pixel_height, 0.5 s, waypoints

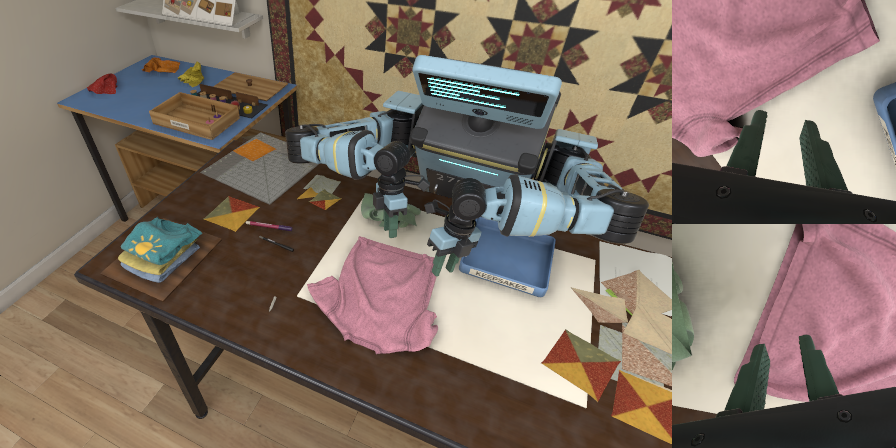R 138 817 866, 3 98 -19, 24 -19 -95, 29. L 253 807 716, -12 99 -7, 90 14 41, 32. Base. Camera 900, -1 68 74, 100 1 0

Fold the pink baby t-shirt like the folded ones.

R416239081501440514500 L438292091497552490503
